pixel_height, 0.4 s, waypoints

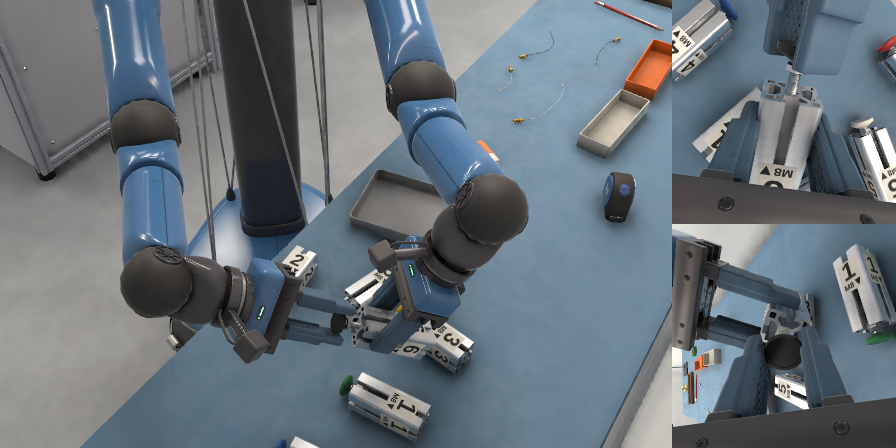R -1 710 507, 86 50 12, -36 76 -55, 29. L 53 736 516, -50 86 -8, -16 0 99, 40. Camera 870, 0 73 69, 100 0 0

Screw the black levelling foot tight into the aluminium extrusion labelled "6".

R335320160500500500515 L379326135500500499490
